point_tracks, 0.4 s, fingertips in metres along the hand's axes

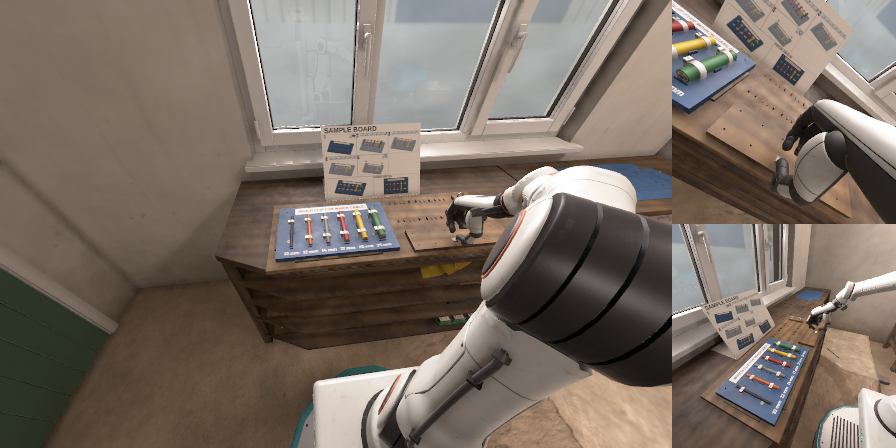R 391 40 732, 0 75 66, -12 -66 74, 6, tips 24 47 155, 25 87 157, 9 61 105, -14 58 93, -30 55 85. Base. Head -7 42. Camera 578, 0 -74 -67
0: (469.3, 205.9, 0.652)
1: (456.6, 238.0, 0.722)
2: (452.5, 232.5, 0.742)
3 thumb: (0.024, 0.047, 0.155)
4 index: (0.025, 0.087, 0.157)
5 middle: (0.009, 0.061, 0.105)
6 ring: (-0.014, 0.058, 0.093)
7 little: (-0.030, 0.055, 0.085)
base: (0.000, 0.000, 0.000)
head: (-0.122, 0.733)

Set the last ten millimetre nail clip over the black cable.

0: (468.3, 207.8, 0.657)
1: (455.7, 239.5, 0.727)
2: (451.7, 234.0, 0.746)
3 thumb: (0.024, 0.046, 0.155)
5 middle: (0.009, 0.062, 0.105)
head: (-0.122, 0.732)
